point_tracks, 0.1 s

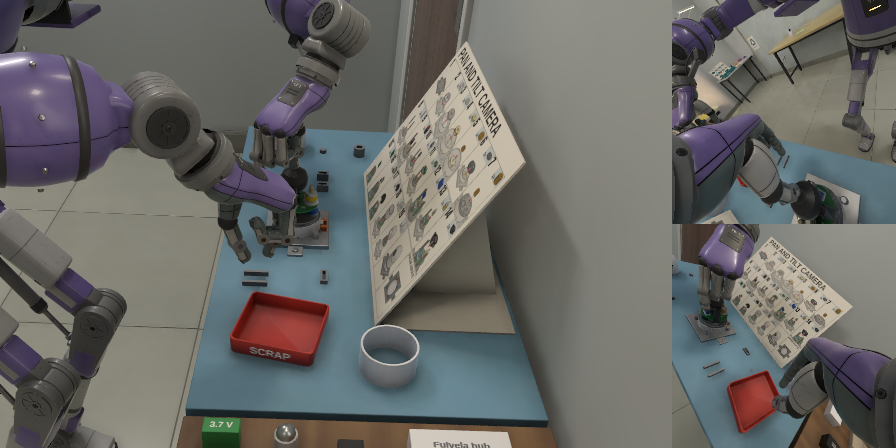R -93 30 820, -6 83 55, 91 -19 38, 5, tips 15 32 124, 16 61 125, 7 44 74, -10 40 66. L -85 -83 1035, -5 83 55, 65 -39 65, 30, tips 15 -16 124, 15 -78 126, 6 -43 74, -10 -40 66. Base. Camera 633, 6 -83 -55
0: (255.6, 159.1, 0.753)
1: (245.8, 250.8, 0.815)
2: (266.1, 246.6, 0.824)
3: (0.015, 0.032, 0.124)
4: (0.016, 0.061, 0.125)
5: (0.007, 0.044, 0.074)
6: (-0.010, 0.040, 0.066)
10: (278.6, 91.9, 0.969)
11: (289.4, 161.8, 1.051)
12: (265.8, 172.9, 1.019)
13: (0.015, -0.016, 0.124)
14: (0.015, -0.078, 0.126)
15: (0.006, -0.043, 0.074)
16: (-0.010, -0.040, 0.066)
base: (0.000, 0.000, 0.000)

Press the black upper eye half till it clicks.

0: (255.7, 158.9, 0.753)
1: (245.9, 250.6, 0.815)
2: (266.1, 246.4, 0.824)
5: (0.007, 0.043, 0.073)
10: (279.3, 95.3, 0.972)
11: (290.1, 164.7, 1.054)
12: (266.5, 176.0, 1.021)
16: (-0.010, -0.040, 0.065)
